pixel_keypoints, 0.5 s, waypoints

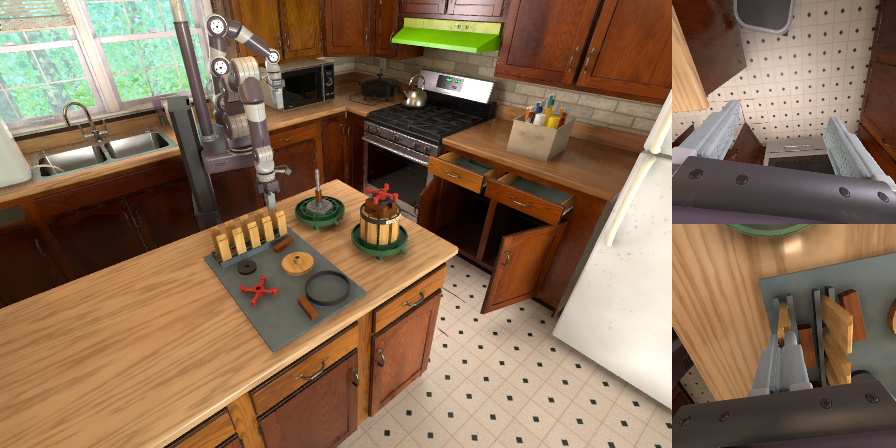R -260 -73 1406, 3 83 56, 62 43 -66, 5. L -301 -625 1821, 4 83 56, -37 -51 78, 94. Base. Camera 1777, -3 -82 -57

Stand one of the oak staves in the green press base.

R430425493433465491435467496 L438282500439315500444323500 B500500500
